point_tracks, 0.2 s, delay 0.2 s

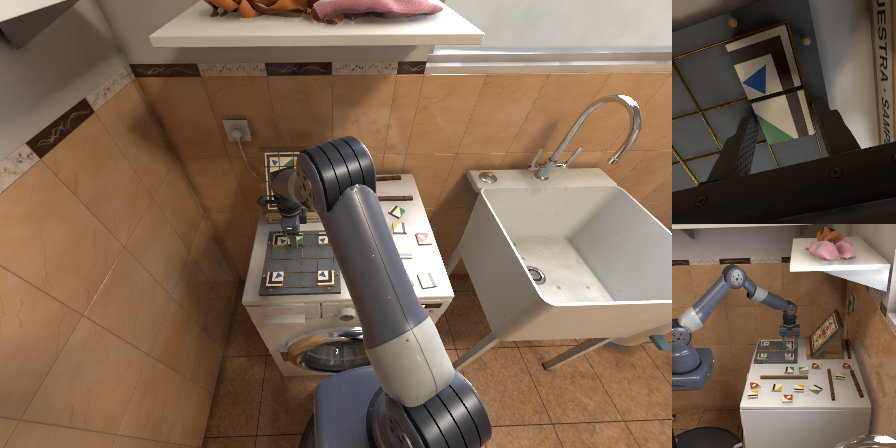R -130 41 871, 0 67 75, -4 -75 66, 53. Base. Camera 711, 0 -66 -75
0: (289.4, 209.5, 0.782)
1: (293.3, 245.3, 0.847)
2: (294.7, 227.4, 0.895)
base: (0.000, 0.000, 0.000)

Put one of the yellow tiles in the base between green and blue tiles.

0: (304.5, 196.7, 0.769)
1: (302.4, 233.7, 0.836)
2: (309.4, 215.8, 0.885)
